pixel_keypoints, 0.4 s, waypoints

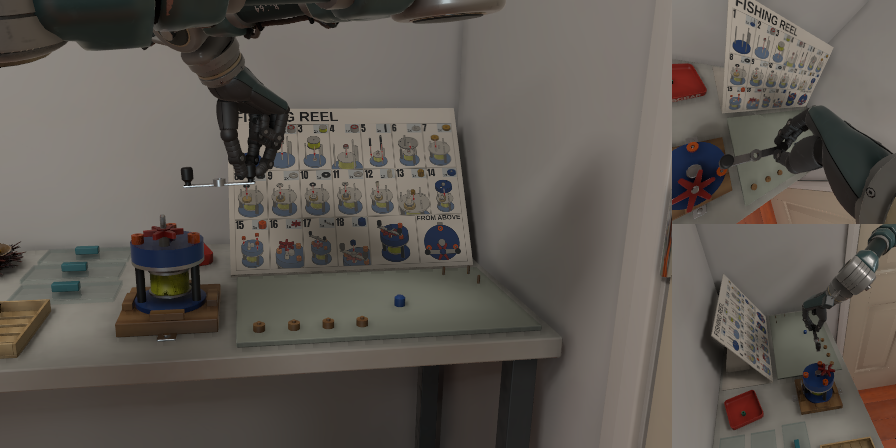R -118 -76 860, -1 97 26, 59 -20 78, 6, tips 16 36 124, 24 57 125, 6 59 125, -10 42 56, -22 42 51. Base. Camera 361, 1 -97 -26

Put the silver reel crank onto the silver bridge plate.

R354297476353438479364434475t502516494i498493497m500492497r500500500l501500500 B500500500
